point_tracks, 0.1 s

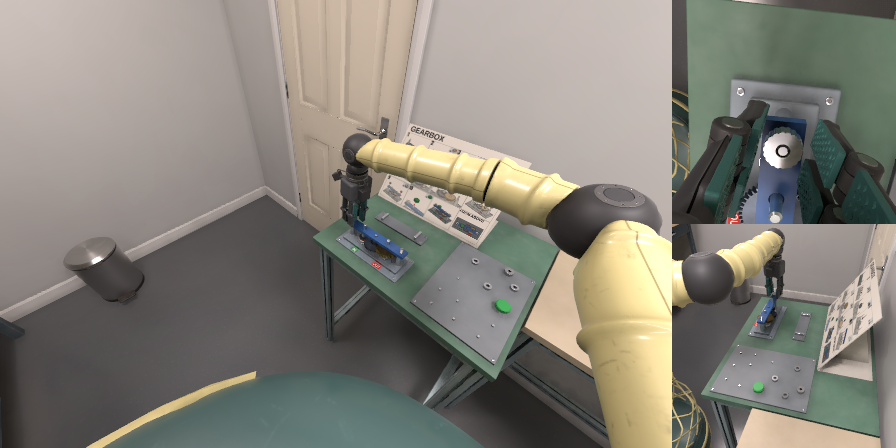R 58 -27 829, -1 73 69, 83 -38 41, 33. Camera 641, 0 -73 -69
0: (355.1, 184.3, 0.746)
1: (346.4, 217.8, 0.818)
2: (359.3, 211.8, 0.840)

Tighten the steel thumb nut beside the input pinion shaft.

0: (355.2, 184.3, 0.746)
1: (350.3, 215.7, 0.826)
2: (355.6, 213.9, 0.832)
